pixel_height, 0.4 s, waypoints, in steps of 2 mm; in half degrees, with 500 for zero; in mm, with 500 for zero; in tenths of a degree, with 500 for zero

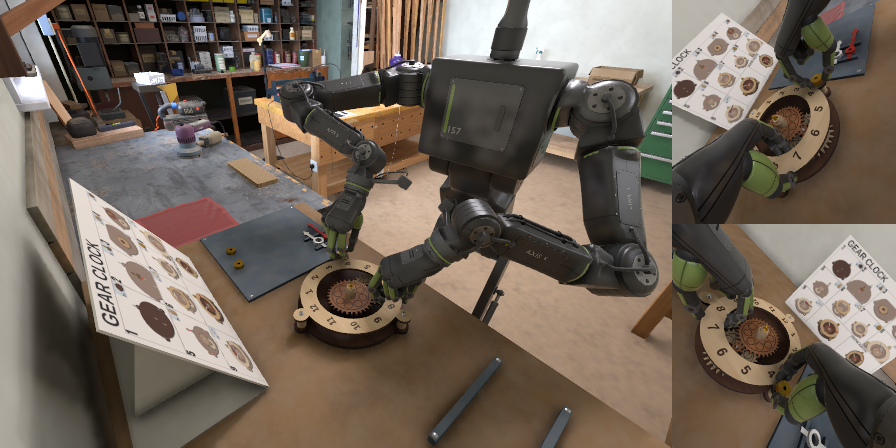R 31 453 582, 1 100 -1, -60 0 -80, 20, tips 17 30 122, 23 61 124, 7 70 125, -10 41 58, -22 41 52. L 126 467 451, -2 100 0, 100 2 -6, 26, tips 15 -27 124, 24 -67 125, 6 -70 125, -10 -43 56, -22 -42 51. Base. Camera 1362, 1 54 84, 100 -2 0

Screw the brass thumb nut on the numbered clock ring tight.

R345250455500500500511t499493501i500510501m499500500r500500506l501498507 L394296448500499500485t500485496i500507498m499512496r500500500l500500500 B500500500
